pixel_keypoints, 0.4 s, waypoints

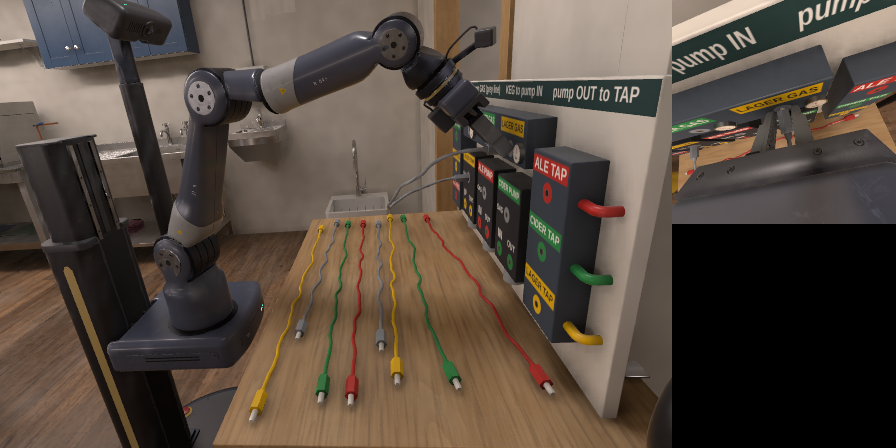R 256 -123 586, 74 65 17, -9 35 -93, 24. Base. Camera 404, -10 -94 -34

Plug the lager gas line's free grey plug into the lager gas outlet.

R605300502 B500500500
